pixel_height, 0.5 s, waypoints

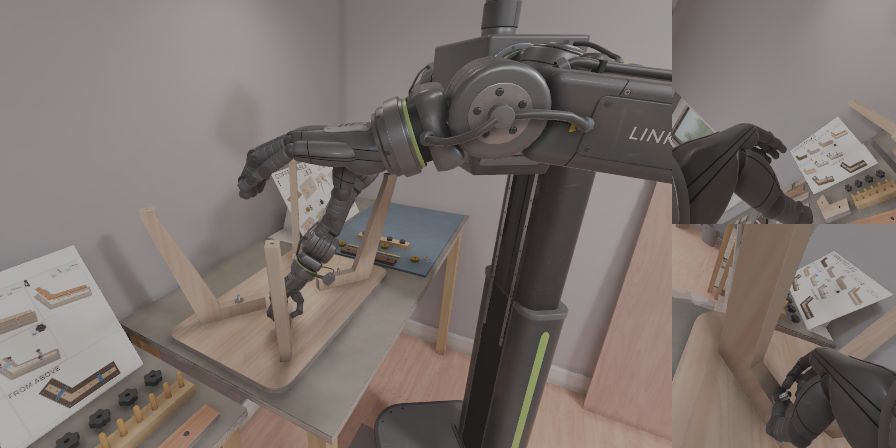R -126 550 708, 0 100 0, -94 0 -35, 9, tips 14 23 91, 15 53 92, 6 37 54, -9 35 48, -18 34 44. L -48 125 343, -51 85 12, 83 52 -20, 67, tips 12 1 105, 17 -79 106, 3 -79 105, -11 -79 102, -23 -80 90. Base. Camera 605, 0 39 92, 100 1 0

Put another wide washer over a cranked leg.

R285319053500500500498t500500499i500499500m500500501r500500500l500500500 L289205480500500500501t500500500i500500500r500500500l500500500 B500500500
